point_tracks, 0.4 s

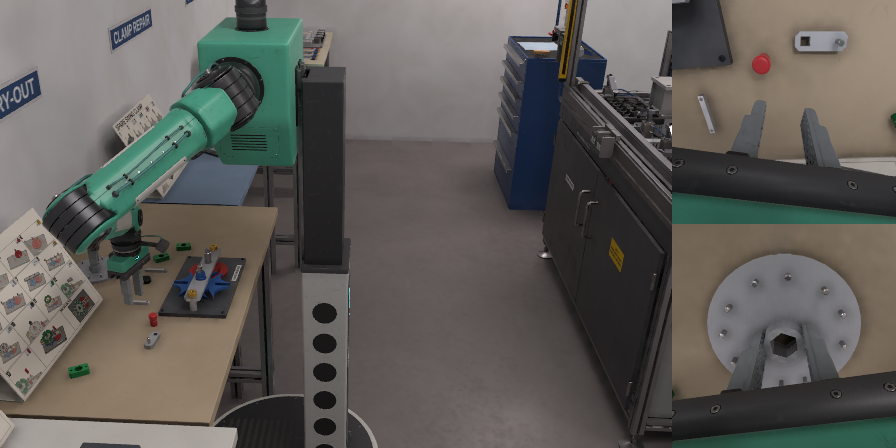R -689 118 2038, 0 90 43, 25 42 -87, 35. L -494 173 1739, 0 90 43, -31 41 -86, 34. Base. Camera 1009, 1 -90 -43
0: (88.1, 226.4, 1.986)
1: (94.7, 259.6, 2.062)
2: (93.9, 268.7, 2.014)
10: (126.5, 250.5, 1.687)
11: (126.4, 299.6, 1.716)
12: (138.8, 288.6, 1.762)
base: (0.000, 0.000, 0.000)

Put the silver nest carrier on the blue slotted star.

0: (99.6, 211.9, 1.950)
1: (104.9, 247.3, 2.020)
2: (106.1, 254.3, 1.982)
10: (126.6, 250.4, 1.687)
11: (126.4, 299.5, 1.716)
12: (138.9, 288.5, 1.762)
